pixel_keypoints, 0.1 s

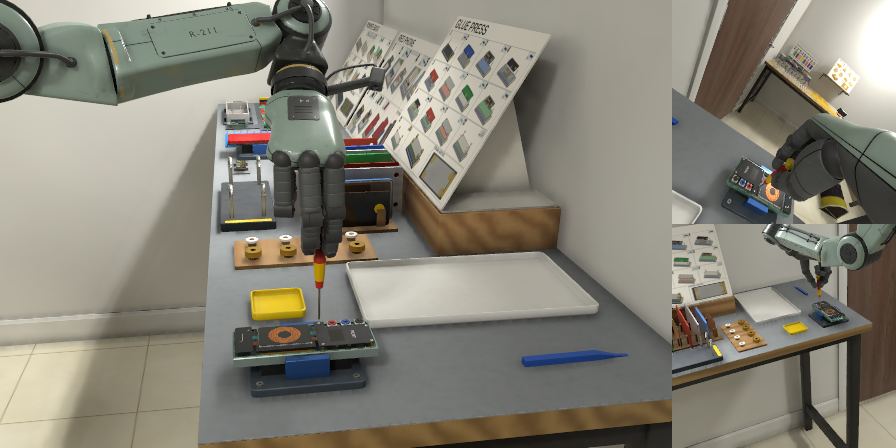R -19 16 760, -1 98 22, 8 22 -97, 1, tips 21 44 149, 31 66 150, 8 63 150, -14 51 72. Base. Camera 425, 0 -94 -35

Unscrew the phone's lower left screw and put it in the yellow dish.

R483365502481523499481528505t501504499i499495498m499500500r500500500 B500500500
